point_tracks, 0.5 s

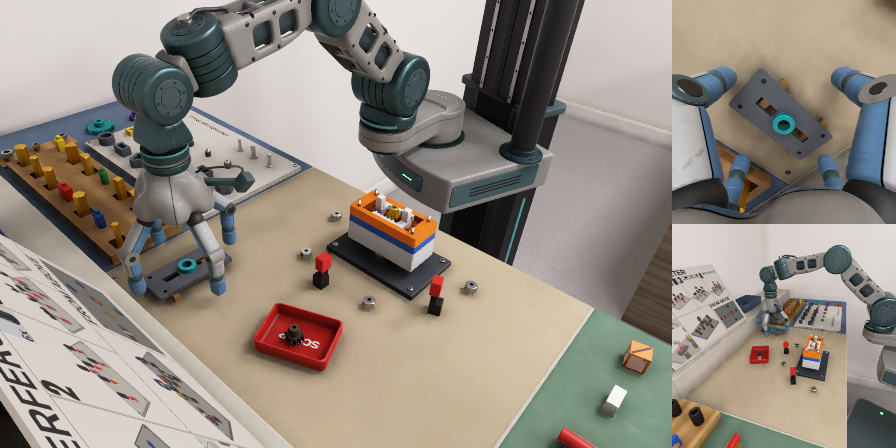R -221 51 759, -3 80 60, -69 42 -59, 135, tips 0 -77 157, 77 0 157, 0 77 158, -77 0 158. Base. Camera 537, 3 -80 -60
0: (171.9, 189.3, 0.687)
1: (227.8, 234.7, 0.805)
2: (136.9, 283.3, 0.713)
3: (0.000, -0.077, 0.157)
4: (0.077, 0.000, 0.157)
5: (0.000, 0.077, 0.158)
6: (-0.077, 0.000, 0.158)
base: (0.000, 0.000, 0.000)

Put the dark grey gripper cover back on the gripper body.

0: (173.6, 199.4, 0.696)
1: (228.6, 242.9, 0.814)
2: (139.0, 291.8, 0.722)
3: (0.000, -0.077, 0.158)
4: (0.077, 0.000, 0.158)
5: (0.000, 0.077, 0.157)
6: (-0.077, 0.000, 0.157)
